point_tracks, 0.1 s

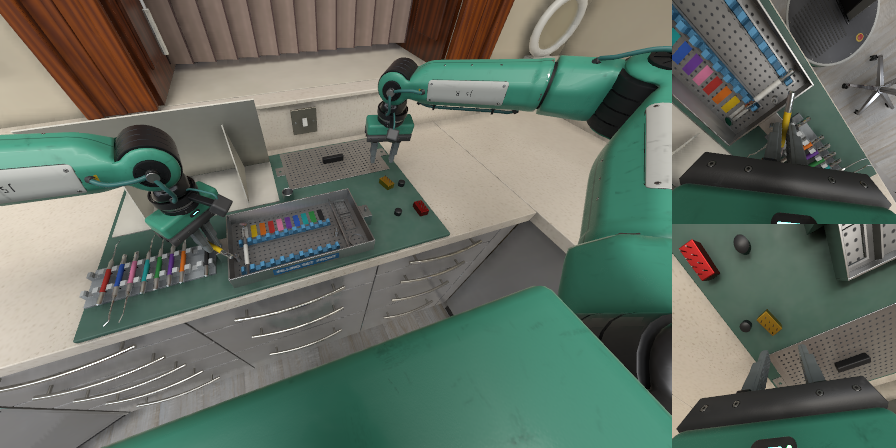R 131 -188 682, -1 53 85, -100 4 -3, 42. L -260 40 497, 0 64 77, -49 67 -55, 8. Base. Camera 502, 0 -63 -77
0: (389.4, 118.7, 0.581)
1: (391.9, 156.3, 0.683)
2: (370.2, 157.0, 0.681)
10: (180.4, 201.7, 0.404)
11: (204.0, 247.5, 0.489)
12: (214.5, 237.7, 0.505)
base: (0.000, 0.000, 0.000)

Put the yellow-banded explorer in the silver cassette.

0: (389.5, 118.8, 0.581)
1: (391.9, 156.4, 0.684)
2: (370.2, 157.0, 0.682)
10: (203.3, 199.3, 0.410)
11: (223.3, 242.4, 0.499)
12: (232.2, 237.2, 0.508)
